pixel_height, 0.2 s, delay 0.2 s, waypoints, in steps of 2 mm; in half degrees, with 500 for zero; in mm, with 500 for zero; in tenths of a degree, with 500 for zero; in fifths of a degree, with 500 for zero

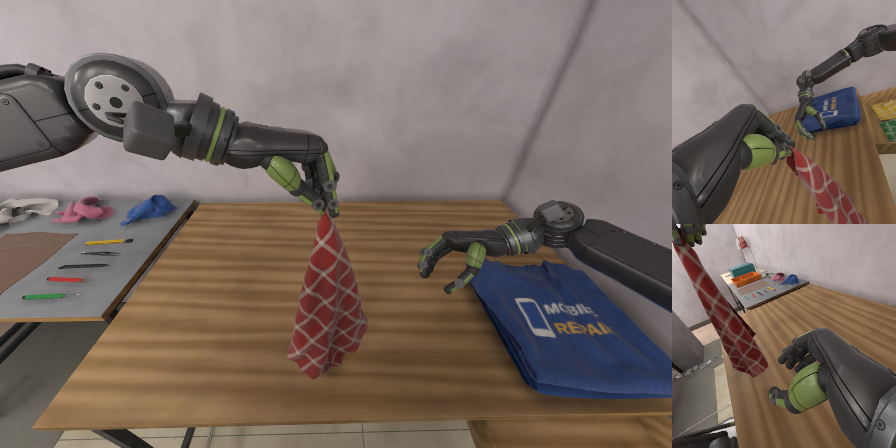R 194 376 330, -58 64 -50, -69 -6 72, 36, tips 15 22 124, 21 73 125, 4 73 126, -13 73 122, -28 75 109. L -16 187 284, 39 92 3, -83 36 -41, 0, tips 15 -49 124, 23 -55 127, 3 -48 124, -13 -47 122, -28 -49 109. Base. Head 0 36. Camera 1366, 0 60 80, 100 0 0

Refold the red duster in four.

R433279493498499501501t500500500i500500500r500500500l500500500 L324210589501515501500t506460476i496528486m502509495r500500500l500499500 B500500500 E500501
